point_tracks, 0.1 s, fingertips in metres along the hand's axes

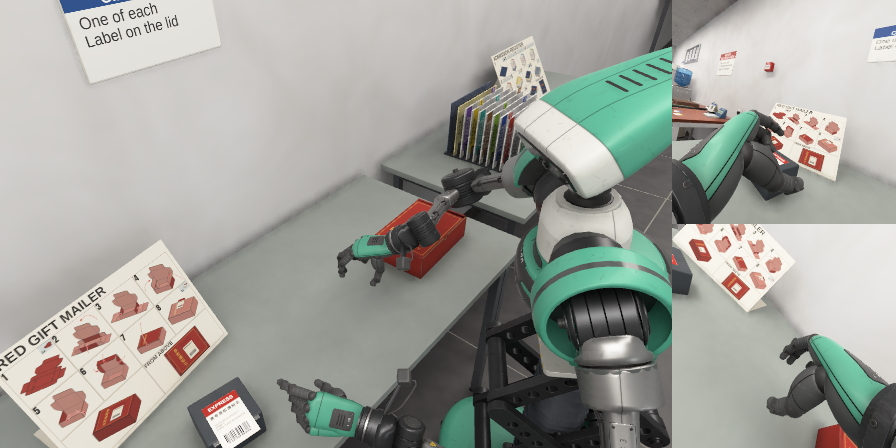R 56 130 1143, -18 74 65, -93 -33 12, 62, tips 15 8 124, 24 85 125, 6 85 126, -10 40 66, -21 39 60. L -67 308 891, -59 -14 79, 76 22 61, 50, tips 15 -2 125, 15 -90 126, 6 -44 74, -10 -40 66, -21 -39 59. Base. Camera 930, -6 -81 -59
0: (368.5, 240.6, 1.066)
1: (373.2, 281.2, 1.138)
2: (341.9, 269.6, 1.148)
3 thumb: (0.015, 0.008, 0.124)
4 index: (0.024, 0.085, 0.125)
5 middle: (0.006, 0.085, 0.126)
6 ring: (-0.010, 0.040, 0.066)
7 little: (-0.021, 0.039, 0.060)
10: (337.1, 412.2, 0.795)
11: (314.5, 383.3, 0.912)
12: (285.0, 382.9, 0.869)
13 thumb: (0.015, -0.002, 0.125)
14 index: (0.015, -0.090, 0.126)
15 middle: (0.006, -0.044, 0.074)
16 ring: (-0.010, -0.040, 0.066)
17 little: (-0.021, -0.039, 0.059)
base: (0.000, 0.000, 0.000)

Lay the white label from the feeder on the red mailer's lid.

0: (368.6, 240.7, 1.066)
1: (373.3, 281.3, 1.139)
2: (342.1, 269.7, 1.149)
10: (334.0, 416.3, 0.789)
11: (311.5, 388.3, 0.905)
12: (283.4, 385.9, 0.866)
13 thumb: (0.015, -0.005, 0.125)
14 index: (0.015, -0.088, 0.126)
15 middle: (0.006, -0.044, 0.075)
16 ring: (-0.011, -0.040, 0.066)
